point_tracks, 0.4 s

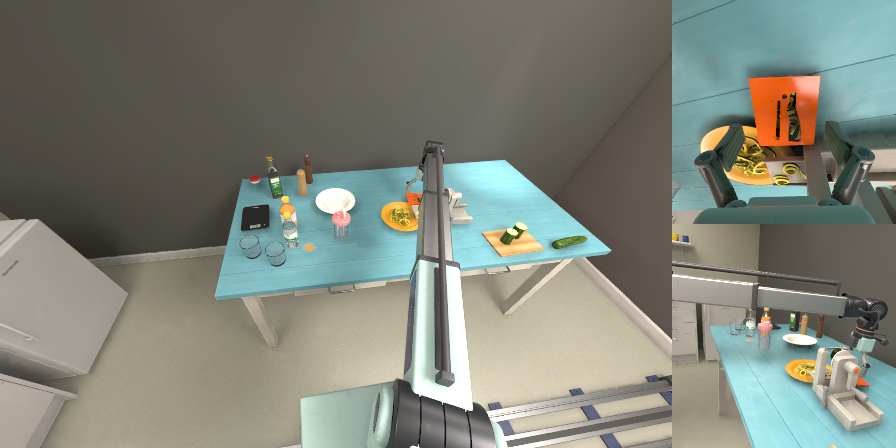R 408 -154 1215, -7 76 65, 100 9 -1, 96. Base. Camera 810, 0 -70 -71
0: (424.4, 170.5, 1.138)
1: (405.4, 191.0, 1.216)
2: (428.6, 193.2, 1.215)
base: (0.000, 0.000, 0.000)

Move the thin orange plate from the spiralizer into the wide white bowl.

0: (423.9, 173.4, 1.149)
1: (404.9, 193.3, 1.228)
2: (427.8, 195.7, 1.227)
